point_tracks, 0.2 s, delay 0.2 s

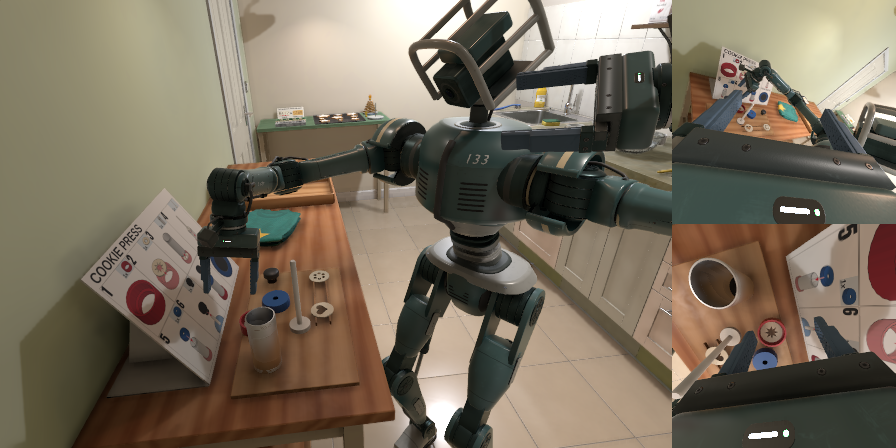R -213 127 750, -7 96 29, -100 -4 -9, 80. L 219 -137 440, -84 -8 53, 40 -75 53, 110. Base. Camera 582, -5 -90 -44
0: (228.4, 229.4, 0.715)
1: (254.6, 286.5, 0.755)
2: (204.0, 285.1, 0.746)
10: (650.8, 96.8, 0.376)
11: (526.7, 77.6, 0.474)
12: (511.4, 141.9, 0.405)
base: (0.000, 0.000, 0.000)

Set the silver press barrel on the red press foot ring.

0: (216.9, 222.0, 0.656)
1: (248.8, 274.7, 0.725)
2: (195.9, 289.0, 0.673)
10: (651.0, 96.8, 0.376)
11: (526.9, 77.6, 0.474)
12: (511.6, 141.9, 0.405)
